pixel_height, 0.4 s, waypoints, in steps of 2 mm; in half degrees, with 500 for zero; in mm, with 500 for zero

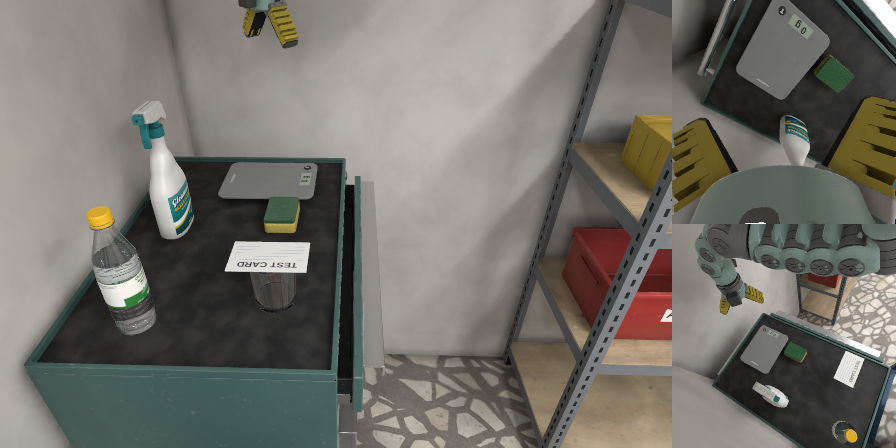R -135 231 983, 0 100 0, 68 0 -73, 87. Camera 1522, 0 57 82, 100 1 0

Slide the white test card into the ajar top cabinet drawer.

R271055633515496507460
